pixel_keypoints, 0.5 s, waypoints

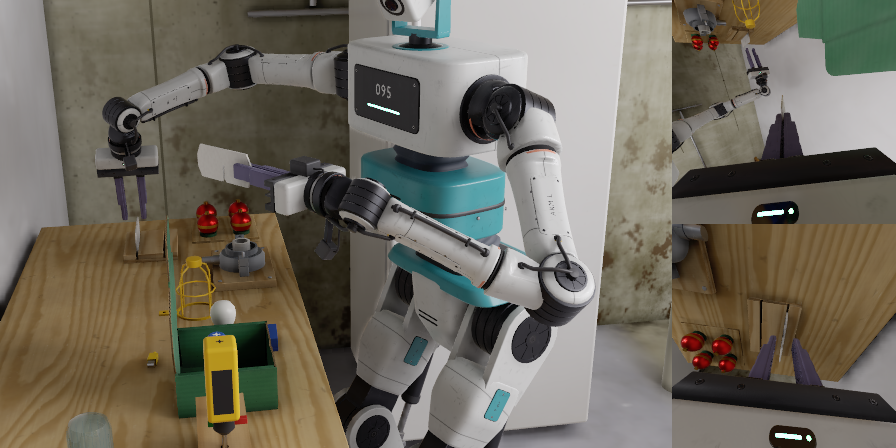R -454 -26 2002, -4 77 63, -99 7 -15, 30. L -148 -85 1431, -73 -22 64, -68 25 -69, 2. Base. Camera 744, -1 -94 -33

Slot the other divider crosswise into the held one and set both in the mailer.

R295450509312512509290515509 L460441500403422501412417499 B500500500
